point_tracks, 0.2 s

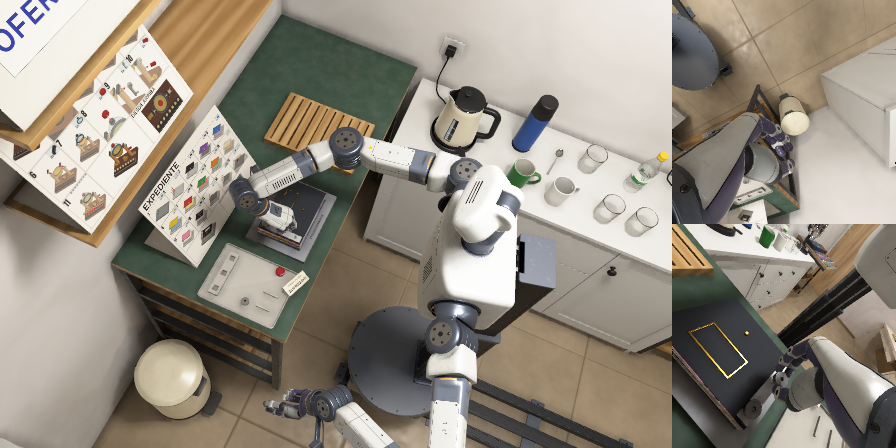R -174 4 1774, -10 46 88, 99 12 5, 16, tips 15 32 124, 24 63 125, 6 63 125, -10 43 56, -22 42 51. L -172 473 1480, -96 -7 28, -21 -48 -85, 10, tips 15 -34 124, 24 -59 125, 7 -60 125, -10 -40 66, -21 -39 59. Camera 1703, 10 -45 -89
0: (279.8, 205.9, 1.668)
1: (273.6, 223.7, 1.773)
2: (285.1, 225.1, 1.775)
3: (0.015, 0.032, 0.124)
4: (0.024, 0.063, 0.125)
5: (0.006, 0.063, 0.125)
6: (-0.010, 0.043, 0.056)
7: (-0.022, 0.042, 0.051)
10: (312.7, 412.1, 1.447)
11: (267.3, 403.2, 1.468)
12: (270.9, 405.6, 1.493)
13: (0.015, -0.034, 0.124)
14: (0.024, -0.059, 0.125)
15: (0.007, -0.060, 0.125)
16: (-0.010, -0.040, 0.066)
17: (-0.021, -0.039, 0.059)

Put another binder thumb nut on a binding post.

0: (279.7, 206.1, 1.669)
1: (275.9, 224.2, 1.775)
2: (282.8, 225.0, 1.776)
3: (0.015, 0.041, 0.122)
4: (0.023, 0.058, 0.124)
5: (0.006, 0.056, 0.122)
7: (-0.021, 0.042, 0.051)
15: (0.006, -0.060, 0.125)
16: (-0.010, -0.040, 0.065)
